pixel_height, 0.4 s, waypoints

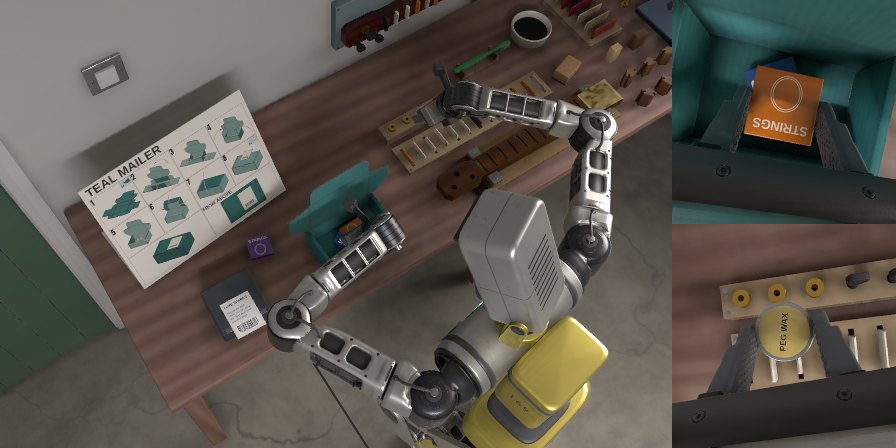R 234 1522 1059, -31 86 40, 80 0 60, 48. L 60 1568 752, -28 87 41, 83 0 56, 55. Base. Camera 1638, 1 90 44, 100 -1 0

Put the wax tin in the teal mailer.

R425112114500500500496 L353237031499500500496 B500500500
